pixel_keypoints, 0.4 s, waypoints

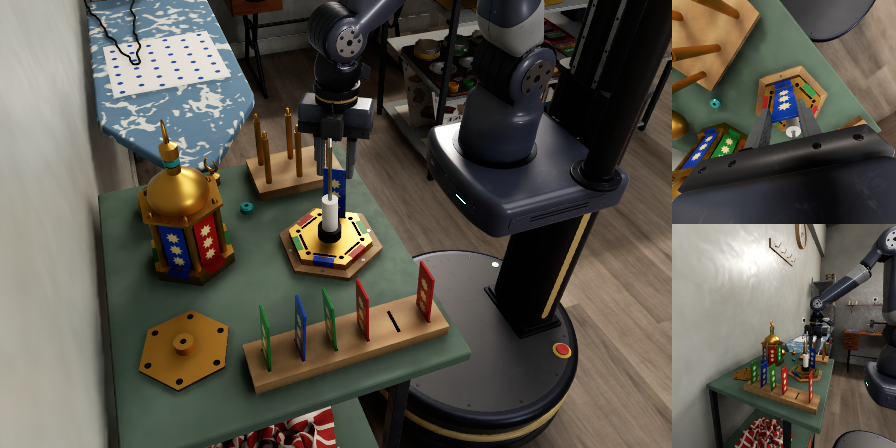R -1 -91 916, -1 78 63, 98 12 -13, 37. Base. Camera 683, 0 -73 -68

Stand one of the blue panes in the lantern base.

R499323505485419505512424506 B500500500
